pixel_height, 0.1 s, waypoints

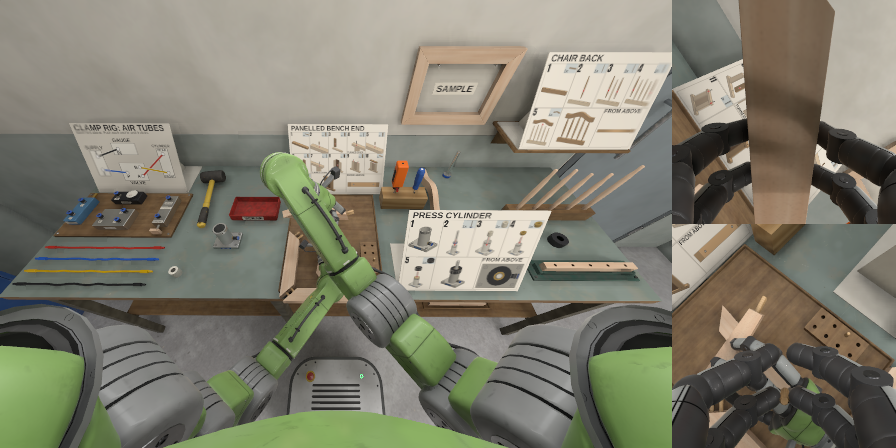R -10 509 415, 36 87 35, 67 2 -74, 4, tips 19 -10 146, 18 10 147, -18 11 147, -18 -11 147. L -49 614 486, -13 -15 98, 53 -84 -6, 37, tips 18 25 146, 18 -27 146, -18 -28 146, -18 25 145. Base. Head 0 54. Camera 780, 0 81 59, 100 0 0

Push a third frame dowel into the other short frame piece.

R298196310518504488499t500500500i500500500m500499500r500501500 L321213166500500500486t501465483i501550471m501551472r501453471 B500500500 E500500
